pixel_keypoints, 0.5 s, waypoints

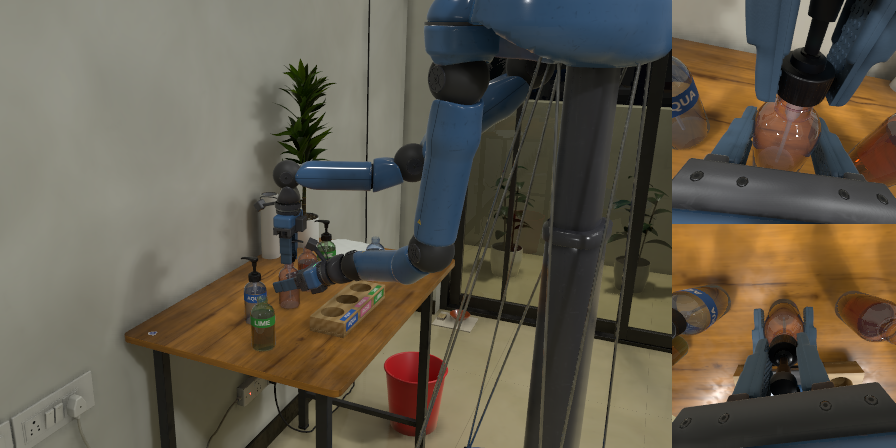R -125 87 1763, 0 95 30, 29 -28 91, 30. L -137 157 1791, -84 23 49, 43 -26 86, 60. Base. Camera 1500, 1 -95 -30

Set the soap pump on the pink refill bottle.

R452452490451519498454516482 L486572500458576504440594495 B500500500
